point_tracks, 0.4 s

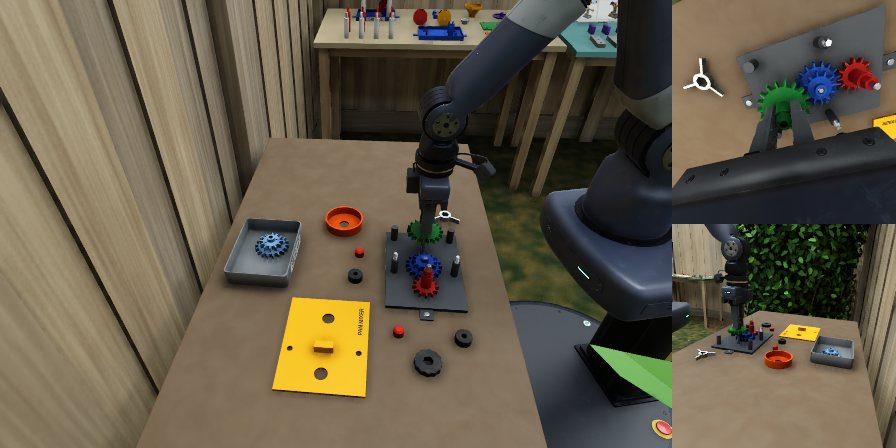R 172 -2 840, 2 77 64, -10 64 -76, 19. Base. Camera 617, -2 -77 -64
0: (433.1, 168.4, 0.763)
1: (424.6, 215.4, 0.854)
2: (425.8, 228.4, 0.825)
base: (0.000, 0.000, 0.000)

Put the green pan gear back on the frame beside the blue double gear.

0: (431.5, 181.2, 0.780)
1: (423.7, 229.1, 0.864)
2: (424.2, 235.9, 0.849)
